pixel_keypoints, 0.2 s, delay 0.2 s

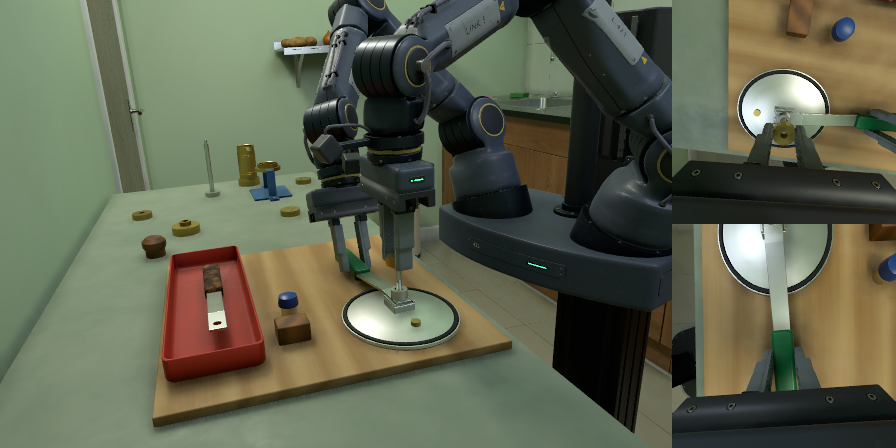R 29 61 802, 17 99 -2, -94 15 -30, 25. L 76 39 634, 6 95 30, -33 -27 91, 26. Base. Camera 332, -6 -95 -30

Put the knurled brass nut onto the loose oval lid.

R505445501524555497511559506 L558421507557557488564565526 B500500500
